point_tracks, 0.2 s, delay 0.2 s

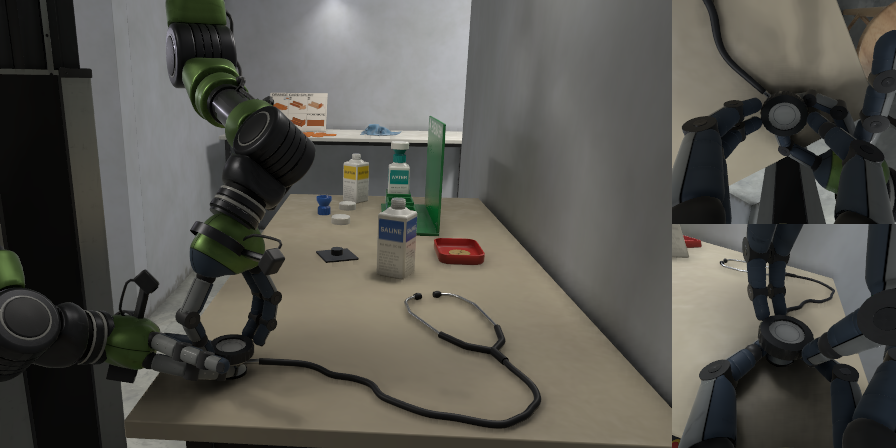R -130 162 660, 96 22 19, 21 -3 -98, 60, tips 0 -19 145, 12 104 128, -12 13 143. L -125 138 654, -1 97 25, -71 17 -68, 50, tips 0 35 145, 12 -32 146, -12 -32 146. Base. Camera 344, 1 -97 -25
0: (126.0, 339.7, 0.637)
1: (227.6, 350.6, 0.699)
2: (228.6, 364.3, 0.621)
3: (0.000, -0.019, 0.145)
4: (0.012, 0.104, 0.128)
5: (-0.012, 0.013, 0.143)
10: (226.9, 241.6, 0.624)
11: (205.4, 347.0, 0.630)
12: (254.4, 328.9, 0.678)
13: (0.000, 0.035, 0.145)
14: (0.012, -0.032, 0.146)
15: (-0.012, -0.032, 0.146)
base: (0.000, 0.000, 0.000)

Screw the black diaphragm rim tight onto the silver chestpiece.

0: (125.7, 339.7, 0.636)
1: (227.6, 351.8, 0.692)
2: (228.3, 363.0, 0.628)
3: (0.000, 0.000, 0.137)
4: (0.012, 0.103, 0.128)
5: (-0.012, -0.009, 0.132)
10: (226.6, 243.4, 0.624)
11: (204.2, 346.0, 0.637)
12: (256.3, 333.0, 0.671)
13: (0.000, 0.031, 0.145)
14: (0.012, -0.029, 0.146)
15: (-0.012, -0.029, 0.146)
